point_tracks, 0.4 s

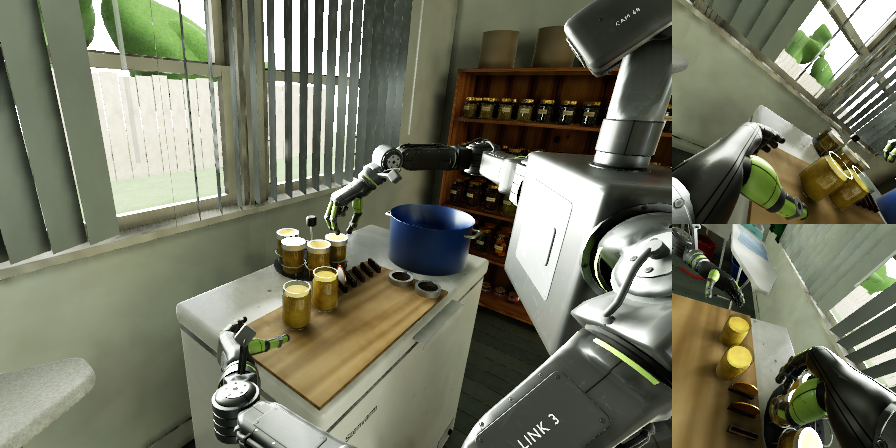R 20 14 967, -10 94 33, -96 -1 -27, 20, tips 15 30 124, 24 65 125, 6 64 126, -10 40 66, -21 39 59. L -151 218 728, 42 -8 90, 90 18 -40, 91, tips 15 6 124, 21 -100 126, 4 -100 125, -13 -100 122, -28 -100 105. Base. Camera 527, 4 -94 -34
0: (347.4, 185.1, 0.928)
1: (349.3, 228.3, 0.973)
2: (335.3, 228.2, 0.962)
3: (0.015, 0.030, 0.124)
4: (0.024, 0.065, 0.125)
5: (0.006, 0.064, 0.126)
6: (-0.010, 0.040, 0.066)
7: (-0.021, 0.039, 0.059)
10: (218.7, 354.4, 0.619)
11: (283.7, 338.6, 0.705)
12: (239.4, 322.0, 0.750)
13: (0.015, 0.006, 0.124)
14: (0.021, -0.100, 0.126)
15: (0.004, -0.100, 0.125)
16: (-0.013, -0.100, 0.122)
17: (-0.028, -0.100, 0.105)
base: (0.000, 0.000, 0.000)

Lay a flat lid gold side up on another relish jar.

0: (350.1, 215.3, 0.962)
1: (347.9, 256.3, 1.003)
2: (335.1, 256.1, 0.987)
5: (0.006, 0.065, 0.126)
6: (-0.010, 0.040, 0.067)
10: (218.7, 354.3, 0.620)
11: (283.6, 338.5, 0.706)
12: (239.3, 321.9, 0.751)
16: (-0.013, -0.099, 0.122)
